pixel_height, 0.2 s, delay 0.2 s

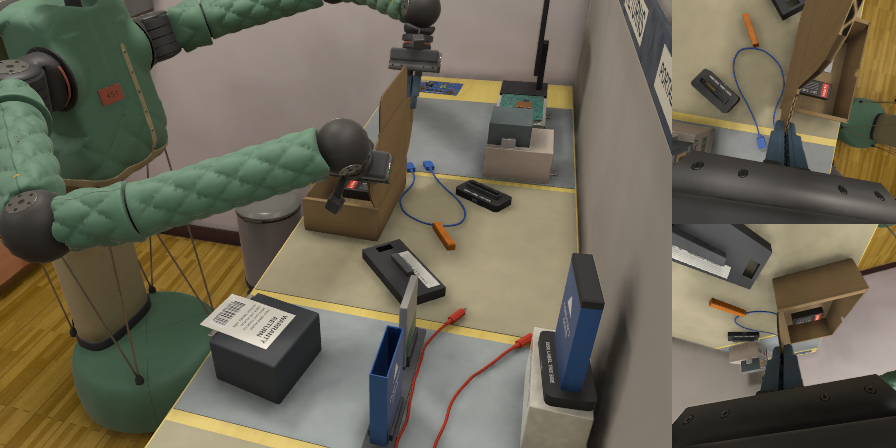R 48 535 1001, 25 65 71, -94 0 33, 3. L 155 508 1308, -11 94 -32, -94 0 33, 3. Base. Camera 711, -2 54 84, 100 4 0

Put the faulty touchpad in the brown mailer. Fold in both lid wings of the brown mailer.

R366176175500516499498 L406102203500483499498 B500500500
